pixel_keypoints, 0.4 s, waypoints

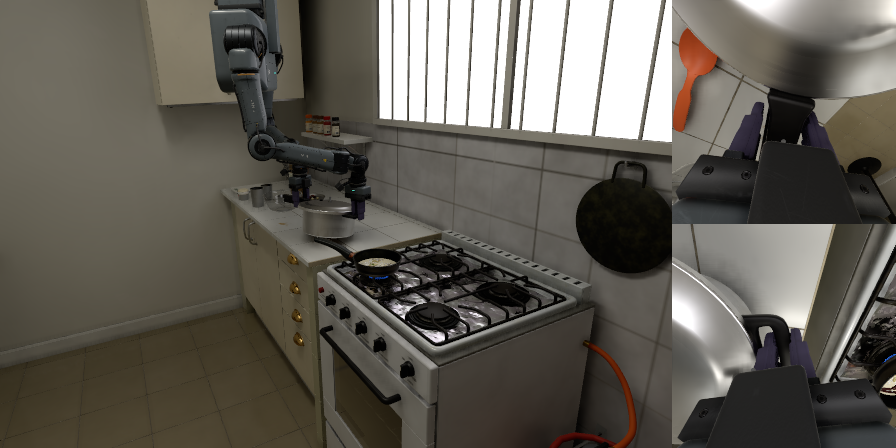R 88 -30 1695, 4 95 30, 72 18 -67, 17. L -152 -91 1913, 3 95 31, -67 25 -70, 48. Base. Camera 607, -4 -95 -30

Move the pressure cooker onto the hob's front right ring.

R521413486520459483524459490 L462402488462444495467442481 B500500500
